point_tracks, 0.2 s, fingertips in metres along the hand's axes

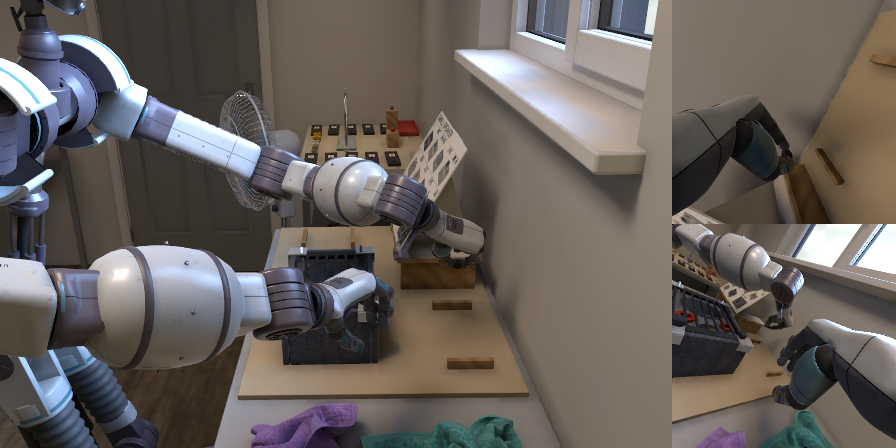R 50 176 1063, 34 69 64, 59 -69 43, 36, tips 21 29 153, 34 86 155, 9 86 154. L 265 80 1374, 14 48 87, -99 0 15, 6, tips 21 -38 153, 25 -72 155, 9 -55 79. Base. Camera 1588, -3 -93 -37
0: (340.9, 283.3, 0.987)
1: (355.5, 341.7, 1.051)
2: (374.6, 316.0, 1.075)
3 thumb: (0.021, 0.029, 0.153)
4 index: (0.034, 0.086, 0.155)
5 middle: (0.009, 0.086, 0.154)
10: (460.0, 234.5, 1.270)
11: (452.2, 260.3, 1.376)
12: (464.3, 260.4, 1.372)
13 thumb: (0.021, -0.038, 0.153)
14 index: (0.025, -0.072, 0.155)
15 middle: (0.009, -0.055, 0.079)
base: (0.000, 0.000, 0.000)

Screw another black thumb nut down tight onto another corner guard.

0: (340.8, 282.8, 0.986)
1: (355.5, 341.2, 1.051)
2: (374.6, 315.4, 1.075)
4 index: (0.034, 0.087, 0.155)
5 middle: (0.009, 0.087, 0.155)
10: (461.7, 263.6, 1.283)
11: (450.9, 286.8, 1.388)
12: (460.2, 286.4, 1.388)
13 thumb: (0.023, -0.047, 0.151)
14 index: (0.026, -0.062, 0.152)
15 middle: (0.009, -0.055, 0.080)
